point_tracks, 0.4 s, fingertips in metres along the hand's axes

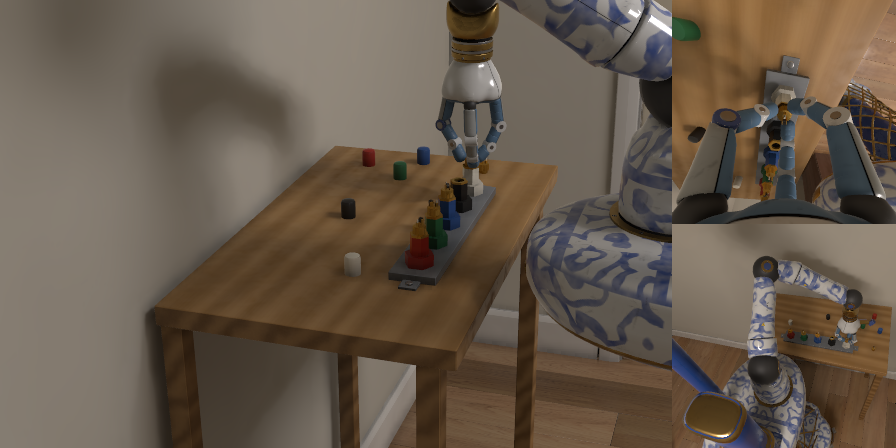R 201 -103 1675, 3 92 39, 77 22 -60, 17, tips 0 -17 146, 17 4 146, -11 12 146. Base. Camera 625, -3 -92 -38
0: (470.8, 76.3, 1.629)
1: (459.3, 152.0, 1.686)
2: (480.1, 156.7, 1.664)
3 thumb: (0.000, -0.017, 0.146)
4 index: (0.017, 0.004, 0.146)
5 middle: (-0.011, 0.012, 0.146)
base: (0.000, 0.000, 0.000)

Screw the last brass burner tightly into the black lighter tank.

0: (471.6, 62.7, 1.625)
1: (455.1, 141.5, 1.672)
2: (485.4, 141.0, 1.670)
3 thumb: (0.000, -0.021, 0.147)
4 index: (0.018, 0.010, 0.147)
5 middle: (-0.018, 0.011, 0.147)
